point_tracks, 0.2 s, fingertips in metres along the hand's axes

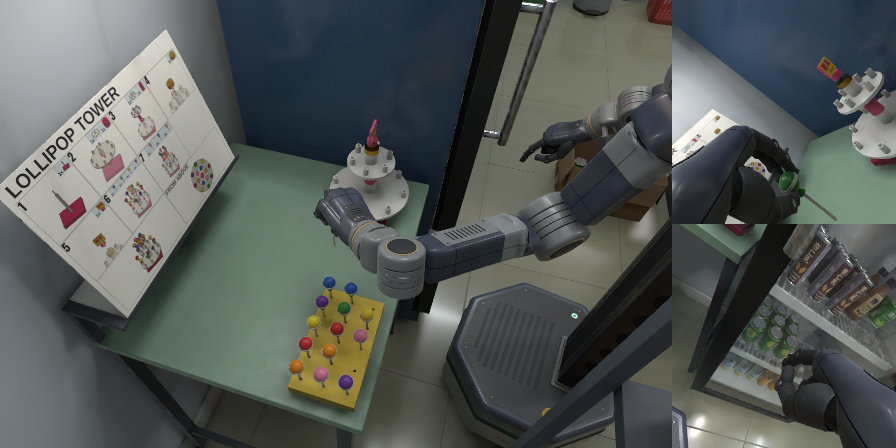R 549 -156 1201, 2 63 78, -87 -37 32, 0, tips 33 78 95, 29 110 122, 6 40 64, -10 37 59, -22 38 55. L -4 -8 853, -38 21 90, 25 96 -12, 17, tips 15 -30 124, 24 -64 126, 6 -62 125, -10 -43 56, -22 -42 51. Base. Camera 1652, -1 -63 -78
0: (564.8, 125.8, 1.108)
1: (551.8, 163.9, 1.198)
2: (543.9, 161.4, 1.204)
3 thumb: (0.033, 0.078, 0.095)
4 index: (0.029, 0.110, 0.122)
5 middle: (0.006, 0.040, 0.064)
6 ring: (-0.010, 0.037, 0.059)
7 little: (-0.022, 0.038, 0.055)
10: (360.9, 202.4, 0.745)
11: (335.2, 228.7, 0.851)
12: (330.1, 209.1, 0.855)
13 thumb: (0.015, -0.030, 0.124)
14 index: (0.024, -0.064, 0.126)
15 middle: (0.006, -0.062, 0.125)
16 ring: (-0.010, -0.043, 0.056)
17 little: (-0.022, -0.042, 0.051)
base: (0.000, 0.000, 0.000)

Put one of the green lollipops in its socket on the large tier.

0: (564.7, 125.8, 1.108)
1: (551.8, 163.9, 1.198)
2: (543.9, 161.4, 1.204)
4 index: (0.028, 0.109, 0.122)
5 middle: (0.006, 0.041, 0.064)
10: (353.8, 181.7, 0.783)
11: (332.2, 202.2, 0.894)
12: (330.8, 191.0, 0.896)
13 thumb: (0.016, -0.041, 0.121)
14 index: (0.023, -0.057, 0.124)
15 middle: (0.006, -0.058, 0.123)
17 little: (-0.021, -0.041, 0.052)
